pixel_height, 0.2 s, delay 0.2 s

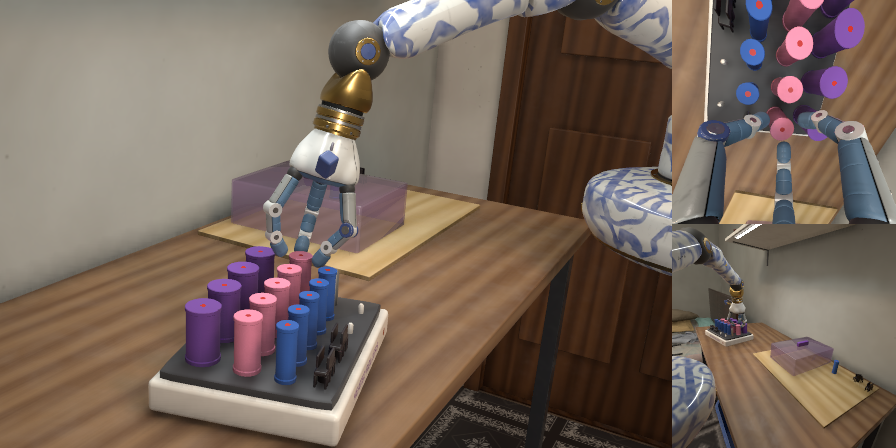R -24 327 885, -23 96 -18, -84 -10 53, 38, tips 0 -27 147, 23 13 146, -23 13 147. Base. Camera 445, 2 31 95, 100 -6 0

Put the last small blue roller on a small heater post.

R306201164501500501501t500499500i500501500m499501500
